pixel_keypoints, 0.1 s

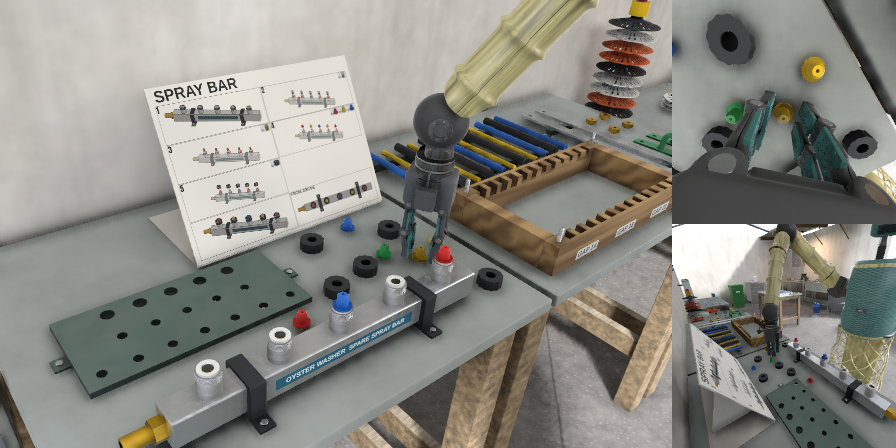R 150 37 1078, -6 85 52, 94 22 -26, 34. Base. Camera 613, 6 -85 -52

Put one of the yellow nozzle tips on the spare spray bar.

R594440501575528498592534504
